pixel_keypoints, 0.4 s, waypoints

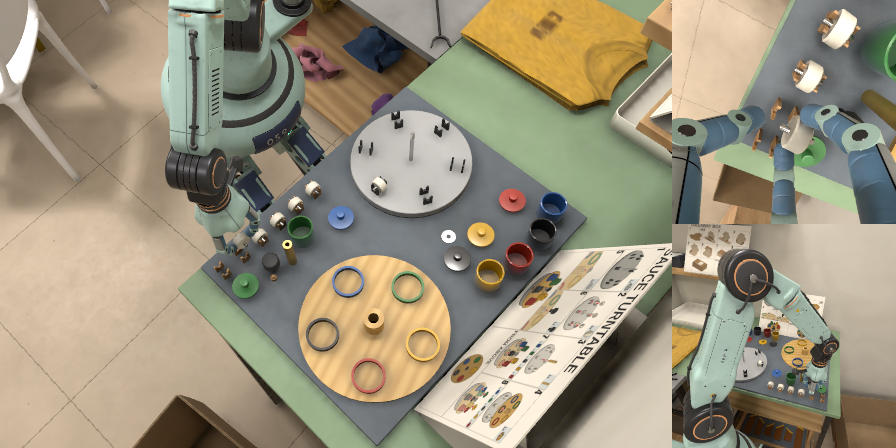R -189 19 1216, 10 41 91, 70 62 -36, 33, tips 0 -26 147, 20 12 152, -20 12 151. Base. Camera 1171, -7 -44 -89

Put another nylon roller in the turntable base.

R440443498446478497458498500t500500500i495499499m505499499
